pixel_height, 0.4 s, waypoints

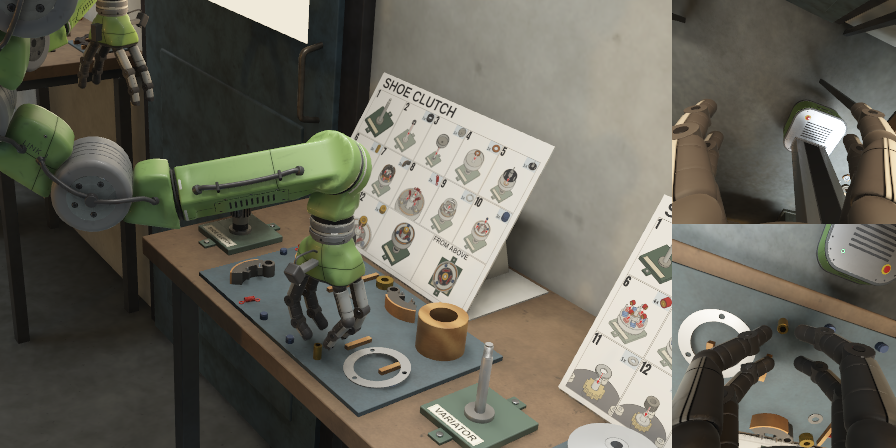R 24 718 1155, 0 100 0, -82 0 57, 21, tips 18 -19 146, 18 18 146, -18 18 146, -18 -19 147. L -402 594 1815, 0 100 0, 82 0 -58, 126, tips 18 74 147, 18 -74 147, -18 -74 147, -18 74 147. Base. Camera 762, 2 43 90, 100 -5 0

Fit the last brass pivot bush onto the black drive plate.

R324337032500500500488t500507501i500494501m500494501r500508500 L114087168 B500500500
